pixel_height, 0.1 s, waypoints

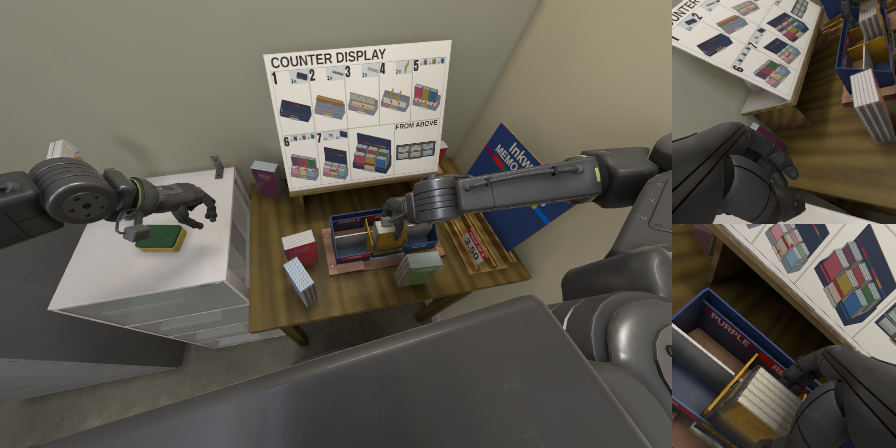R 139 494 311, 0 99 -14, -16 14 98, 46, tips 12 10 104, 20 69 105, 5 69 105, -8 35 49, -18 34 44. L -280 414 278, 0 100 0, -58 0 -82, 13, tips 13 -27 105, 20 -52 106, 5 -52 105, -8 -34 55, -18 -32 50. Base. Head -15 57. Camera 593, 0 84 54, 100 0 0

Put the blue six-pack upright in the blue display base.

R392222119500500500520t501490500i500510500m500510500r500499505l501499503 L203219179502500500501t500501500m499500500r500500500l500500499 B500500500 E501500
